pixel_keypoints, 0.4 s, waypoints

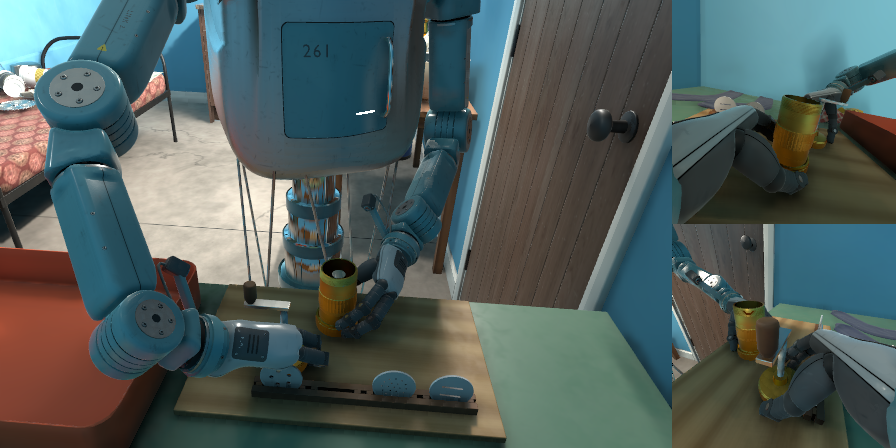R -69 170 616, 9 38 92, 99 3 -11, 63, tips 15 7 125, 21 86 126, 4 85 125. L 4 133 689, -80 60 -3, -27 -31 91, 58, tips 17 -12 124, 21 -85 125, 4 -85 126. Base. Camera 490, 3 -86 -51

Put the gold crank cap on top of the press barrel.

R427666500426685498470688502t501518498i499486499m500492499 L564558500496616490507645512t499483498i500512500m500506498 B500500500
